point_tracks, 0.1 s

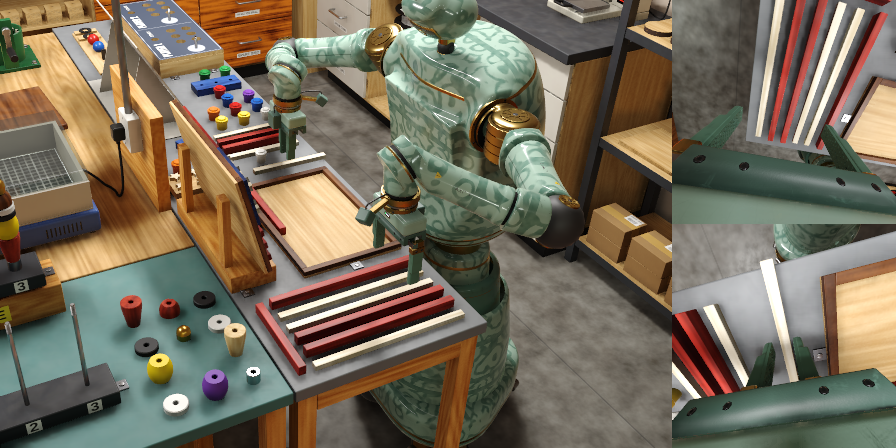R -120 -180 2100, -4 82 57, 48 52 -71, 27. L 109 64 1563, -2 81 58, -47 -52 71, 110. Base. Camera 1101, 3 -82 -57
0: (286.6, 106.7, 2.031)
1: (282.2, 145.9, 2.117)
2: (290.5, 154.6, 2.083)
10: (398.6, 204.1, 1.493)
11: (376.6, 239.0, 1.610)
12: (413.5, 277.9, 1.517)
base: (0.000, 0.000, 0.000)

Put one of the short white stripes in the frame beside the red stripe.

0: (285.6, 111.6, 2.037)
1: (281.8, 150.7, 2.122)
2: (289.7, 159.4, 2.089)
10: (398.6, 204.2, 1.493)
11: (376.6, 239.0, 1.609)
12: (413.5, 278.1, 1.517)
